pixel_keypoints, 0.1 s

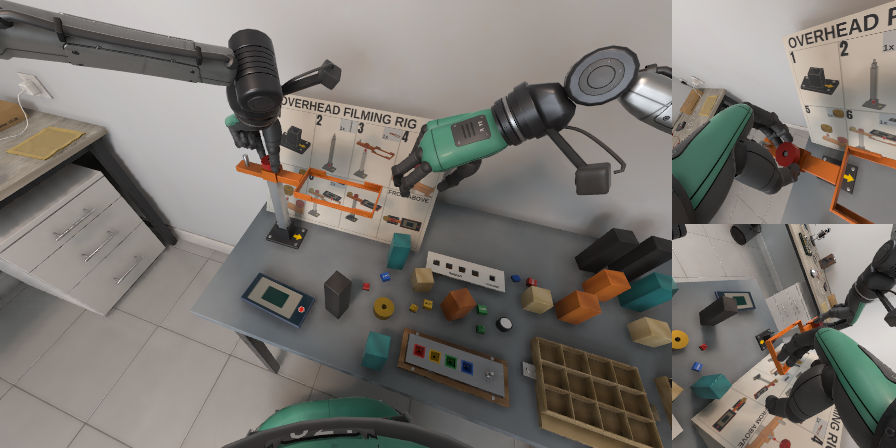R 144 -62 437, -7 34 94, -99 5 -9, 48, tips 15 16 124, 23 78 126, 6 79 125, -10 40 66, -21 40 59. L -125 -123 514, -1 63 78, 46 69 -56, 27, tips 16 -26 124, 23 -67 125, 6 -68 125, -10 -41 57, -22 -41 52. Base. Head -5 46. Camera 563, 1 -63 -78

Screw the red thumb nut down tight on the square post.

R624372499609441500566443499t500500500i500500500m500500500r500500499l500500500 L419308500432410505435394493t499492498i499503499m500504499r500500500l500500500 B500500500
